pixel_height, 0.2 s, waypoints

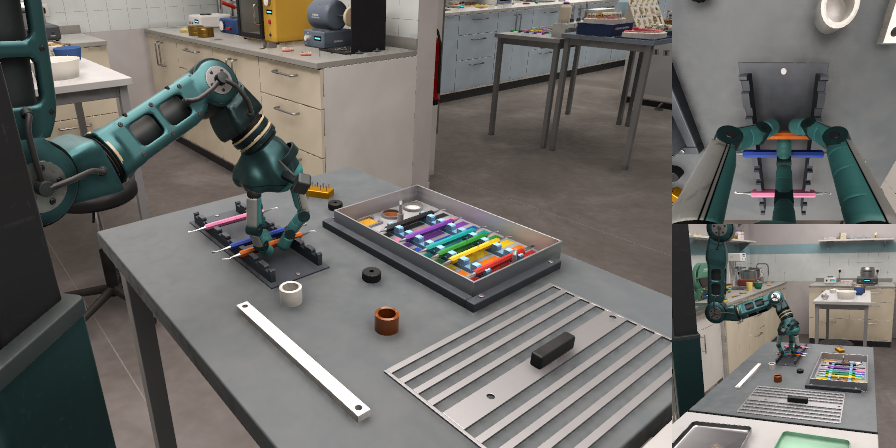R -102 373 756, 0 100 0, -99 0 -12, 15, tips 0 -16 153, 14 8 153, -14 8 153. Base. Camera 402, -1 42 91, 100 2 0

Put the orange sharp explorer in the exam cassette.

R271241029499501499485t500501499i497498498m503498498 B500500500
